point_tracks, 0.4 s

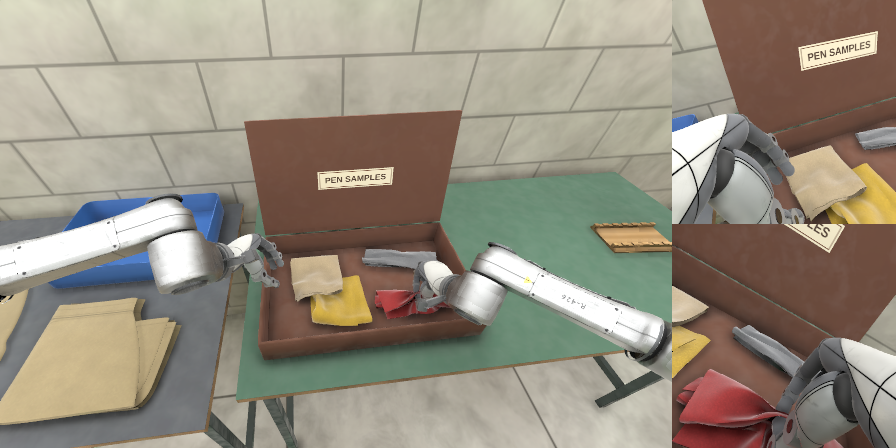R 206 174 754, -12 61 78, -3 -79 62, 0, tips 17 37 123, 20 53 123, 7 49 68, -11 46 60. L -132 104 640, 44 62 66, 12 68 -72, 35, tips 14 -25 134, 25 -76 135, 7 -76 135, -11 -44 72. Base. Camera 1511, 0 -73 -69
0: (434.3, 267.9, 0.661)
1: (417.0, 295.0, 0.748)
2: (415.4, 287.7, 0.760)
3: (0.017, 0.037, 0.123)
4: (0.020, 0.053, 0.123)
5: (0.007, 0.049, 0.068)
6: (-0.011, 0.046, 0.060)
10: (237.8, 239.1, 0.562)
11: (273.6, 281.8, 0.621)
12: (274.3, 261.5, 0.660)
13: (0.014, -0.025, 0.134)
14: (0.025, -0.076, 0.135)
15: (0.007, -0.076, 0.135)
16: (-0.011, -0.044, 0.072)
base: (0.000, 0.000, 0.000)

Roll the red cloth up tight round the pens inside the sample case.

0: (433.4, 270.5, 0.661)
1: (418.2, 300.7, 0.742)
2: (416.5, 293.5, 0.756)
3: (0.019, 0.054, 0.116)
4: (0.023, 0.039, 0.114)
6: (-0.012, 0.046, 0.060)
13: (0.015, -0.025, 0.134)
14: (0.026, -0.076, 0.136)
16: (-0.011, -0.044, 0.071)
